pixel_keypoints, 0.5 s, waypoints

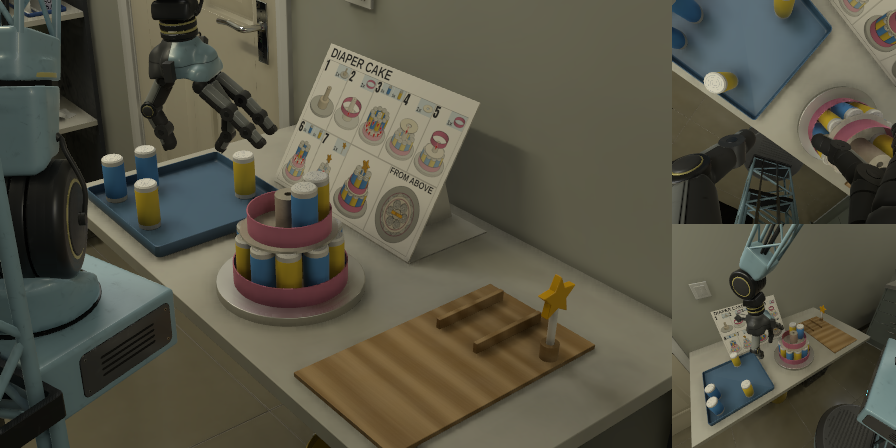R -237 -143 1590, 7 89 45, 96 6 -26, 70, tips 0 -48 175, 30 124 157, 0 45 178, -30 125 157. Base. Camera 839, 0 -88 -47

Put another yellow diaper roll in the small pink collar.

R296308572287396575328407564t500500500i500500500m500500500r500500500 B500500500
